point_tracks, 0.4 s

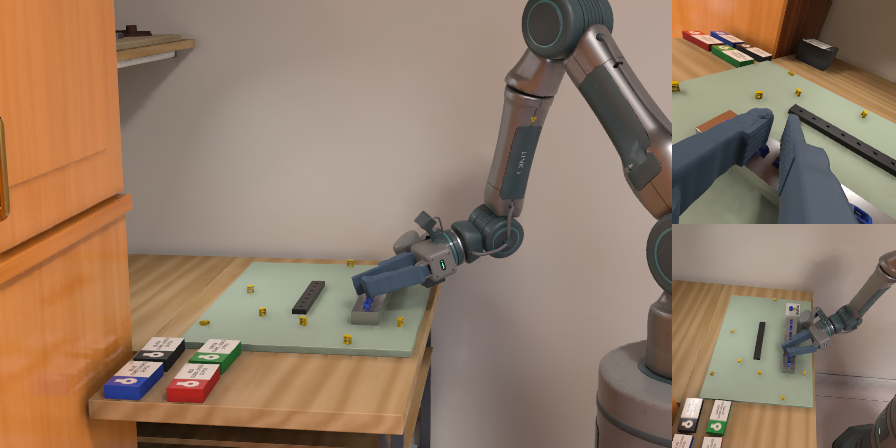R 43 100 1844, -91 36 -19, -28 -19 94, 13. Base. Camera 536, -1 -98 -21
0: (426.4, 257.0, 1.867)
1: (364.0, 286.1, 1.828)
2: (358.1, 281.3, 1.859)
base: (0.000, 0.000, 0.000)

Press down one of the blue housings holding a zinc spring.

0: (426.1, 257.5, 1.868)
1: (364.5, 287.2, 1.826)
2: (357.2, 281.3, 1.864)
